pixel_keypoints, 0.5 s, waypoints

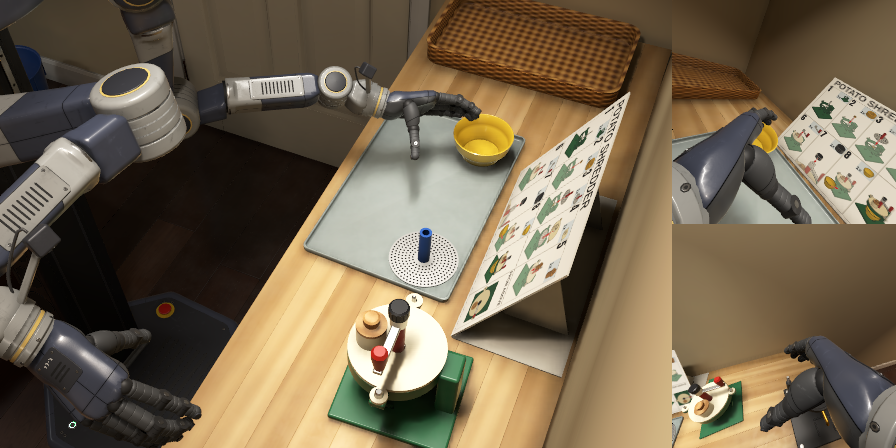R -187 164 879, 58 18 79, 55 64 -55, 96, tips 15 -12 123, 21 106 124, 4 106 125, -13 107 122, -28 104 102. L 212 -163 1518, 61 78 -15, -78 55 -31, 96, tips 15 31 111, 21 -125 112, 4 -125 113, -13 -126 109, -29 -121 88. Base. Camera 1997, -3 -64 -77

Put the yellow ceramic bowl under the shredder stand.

R236717500 L576291560608368553639316561t500500500i500500500m500501500r500500500l500500500 B500500500
